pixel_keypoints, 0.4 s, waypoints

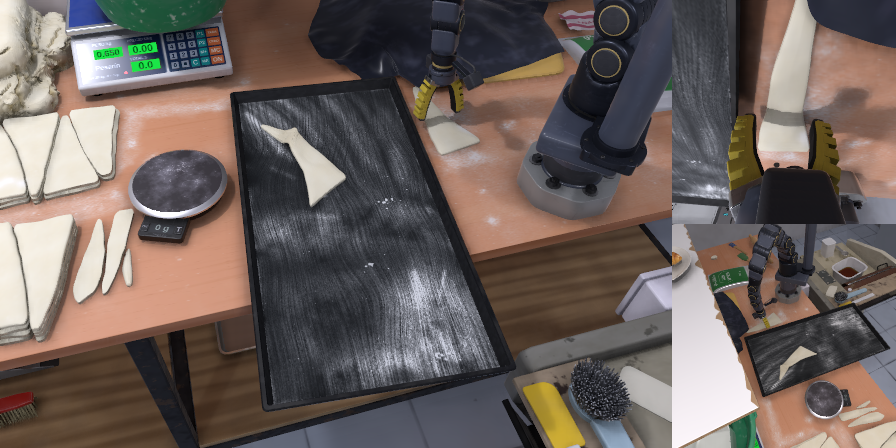R 199 -224 1134, 3 75 66, 94 -25 24, 56. Camera 740, 1 -66 -75

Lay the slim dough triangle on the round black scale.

R605254516583344516615334514
